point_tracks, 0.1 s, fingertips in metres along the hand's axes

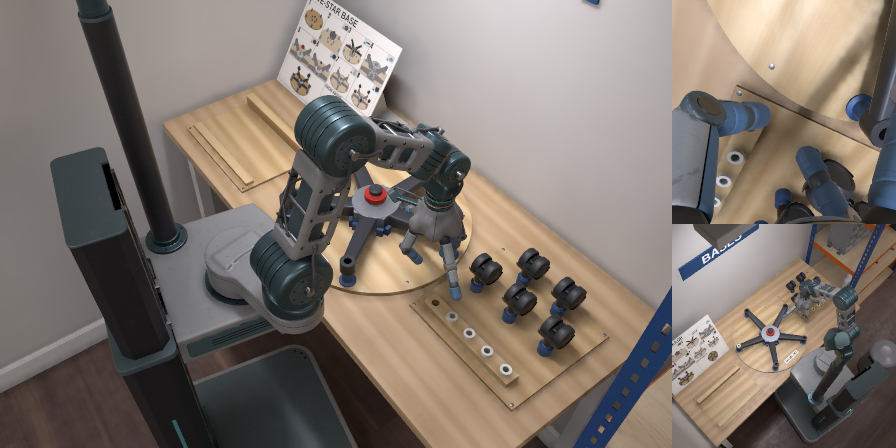R 203 65 1337, 1 68 74, 96 -22 19, 39, tips 0 -29 157, 124 0 138, 0 29 157, -124 0 138. Base. Camera 1130, -1 -68 -73
0: (436.1, 214.7, 1.248)
1: (417.4, 256.6, 1.331)
2: (442.9, 250.2, 1.342)
3 thumb: (0.000, -0.029, 0.157)
4 index: (0.124, 0.000, 0.138)
5 middle: (0.000, 0.029, 0.157)
6 ring: (-0.124, 0.000, 0.138)
base: (0.000, 0.000, 0.000)

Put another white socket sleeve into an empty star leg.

0: (450.8, 239.7, 1.218)
1: (431.0, 281.2, 1.301)
2: (457.0, 274.4, 1.312)
5 middle: (0.000, 0.030, 0.157)
